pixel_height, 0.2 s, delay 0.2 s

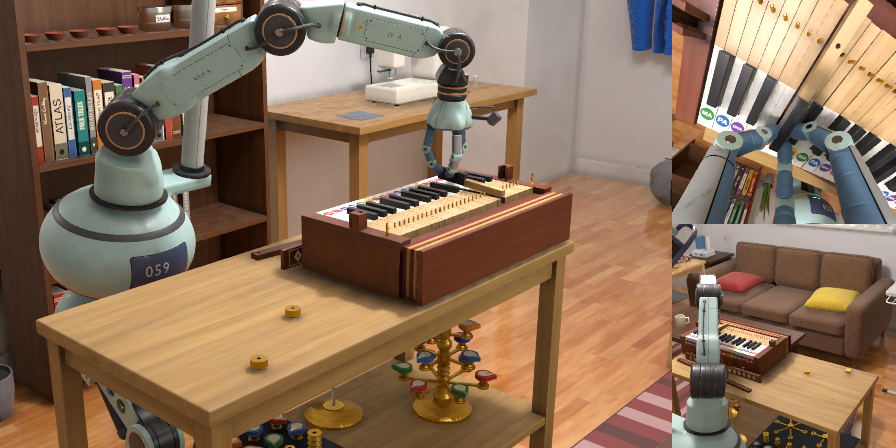R 229 454 1832, -3 100 7, -70 3 -71, 14, tips 0 -15 147, 13 8 146, -12 8 146. Base. Camera 602, 0 30 95, 100 1 0

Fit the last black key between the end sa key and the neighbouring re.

R445174134497497497487t500517490i494488494m505488495 B500500500
